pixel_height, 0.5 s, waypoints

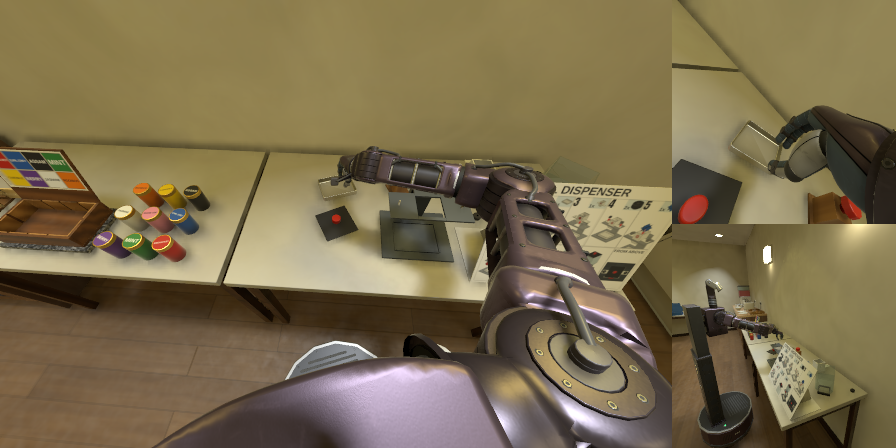R 24 493 502, -10 98 17, -22 -19 96, 24, tips 12 21 104, 20 58 105, 5 58 105, -9 34 56, -18 33 50. Base. Camera 643, 0 83 56, 100 0 0

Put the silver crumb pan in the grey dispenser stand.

R340185069515494451501t500500500i500500500m500500500l500500500
